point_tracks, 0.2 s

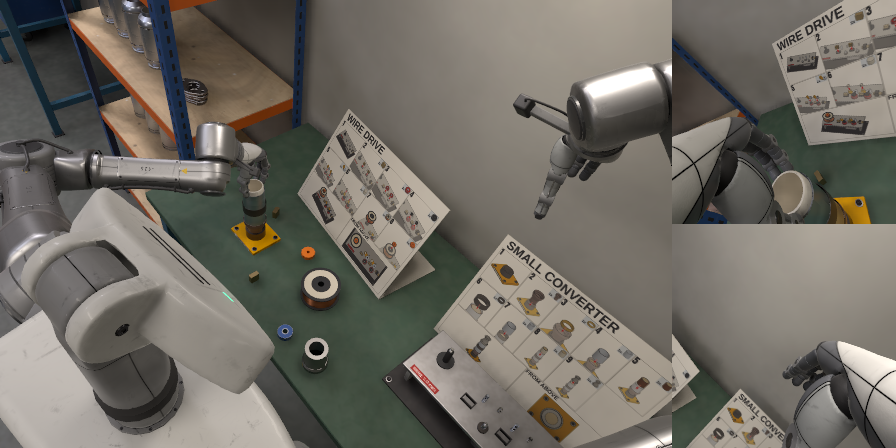R 327 -57 727, -9 65 76, 63 -55 55, 104, tips 9 -10 133, 25 112 135, 7 113 135, -11 113 131. L -203 -96 1189, -9 65 75, -39 67 -63, 44, tips 13 -19 134, 26 -79 135, 7 -80 136, -11 -47 60. Base. Camera 1048, 9 -65 -75
0: (591.6, 120.9, 0.636)
1: (535.7, 207.1, 0.693)
2: (567.3, 165.5, 0.761)
3: (0.009, -0.010, 0.133)
4: (0.025, 0.112, 0.135)
5: (0.007, 0.113, 0.135)
6: (-0.011, 0.113, 0.131)
10: (250.6, 146.5, 1.098)
11: (246.2, 192.2, 1.169)
12: (259.1, 176.1, 1.209)
13: (0.013, -0.019, 0.134)
14: (0.026, -0.079, 0.135)
15: (0.007, -0.080, 0.136)
16: (-0.011, -0.047, 0.060)
base: (0.000, 0.000, 0.000)

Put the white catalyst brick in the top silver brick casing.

0: (591.5, 120.8, 0.636)
1: (535.6, 207.0, 0.693)
2: (567.2, 165.4, 0.761)
10: (250.6, 146.5, 1.098)
11: (247.6, 190.3, 1.173)
12: (257.7, 177.8, 1.204)
13: (0.013, -0.024, 0.134)
14: (0.026, -0.077, 0.135)
15: (0.007, -0.076, 0.136)
